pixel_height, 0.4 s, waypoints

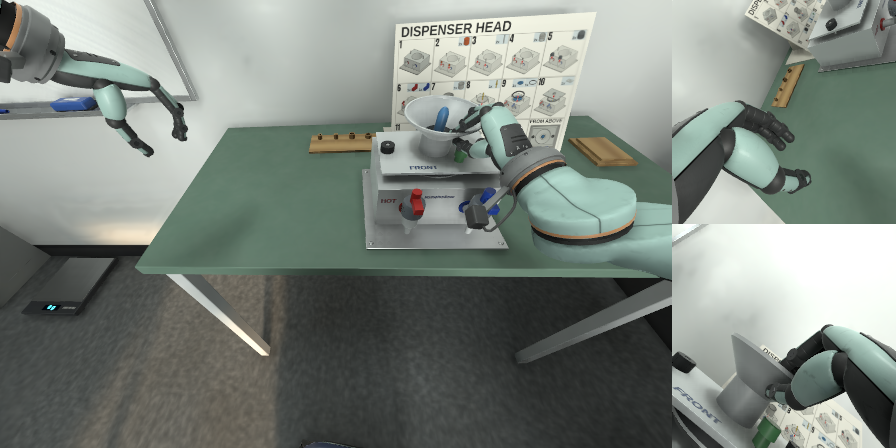R 184 205 361, -22 50 83, -6 -86 50, 1, tips 11 28 104, 20 41 105, 4 42 105. L -252 162 309, 0 100 -1, -55 0 -83, 34, tips 13 -16 105, 20 -62 106, 5 -63 105. Base. Camera 384, -4 75 66, 100 5 0

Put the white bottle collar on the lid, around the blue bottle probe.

R457133179500500500526t501491500i501519500m500514500 L161139222500501500501t500500500m500500500 B499500500
